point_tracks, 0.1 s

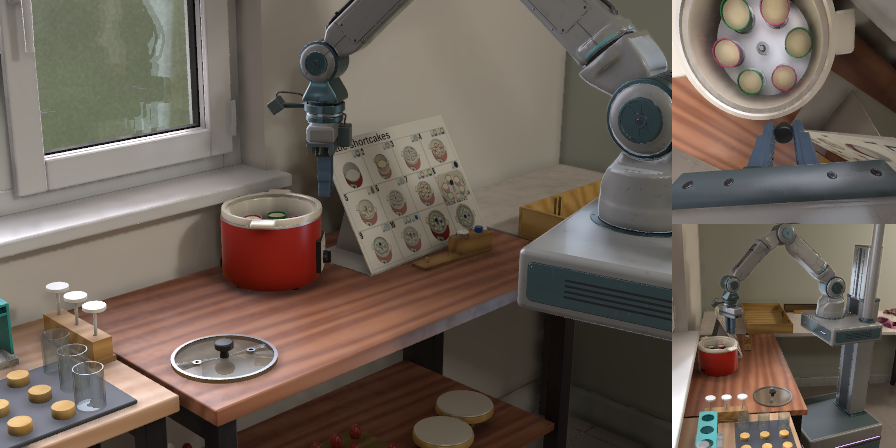R -18 -64 1825, 1 95 31, 14 -31 94, 20. Base. Camera 1343, -1 -95 -31
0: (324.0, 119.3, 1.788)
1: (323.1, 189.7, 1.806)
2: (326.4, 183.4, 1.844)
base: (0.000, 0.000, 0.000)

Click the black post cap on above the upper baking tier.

0: (291.2, 122.6, 1.783)
1: (291.3, 192.3, 1.806)
2: (294.1, 187.4, 1.835)
